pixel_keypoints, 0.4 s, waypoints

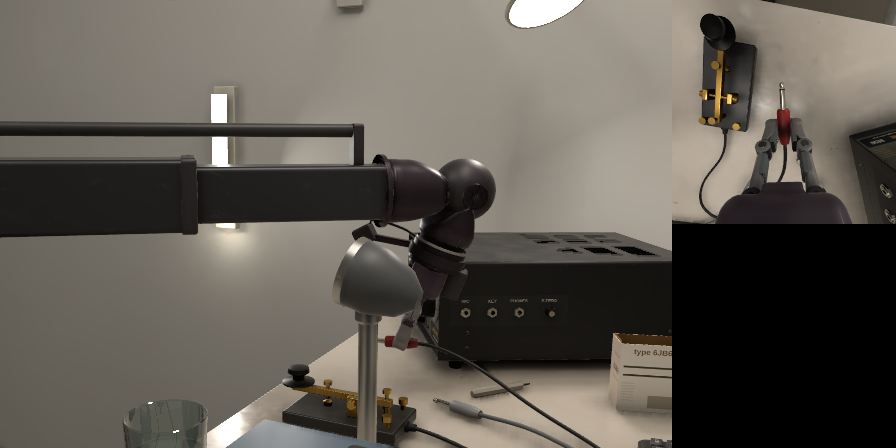R 82 139 846, -35 92 20, 21 -13 97, 13. Camera 332, 1 -99 -14

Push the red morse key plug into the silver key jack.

R630538473596667515604660496
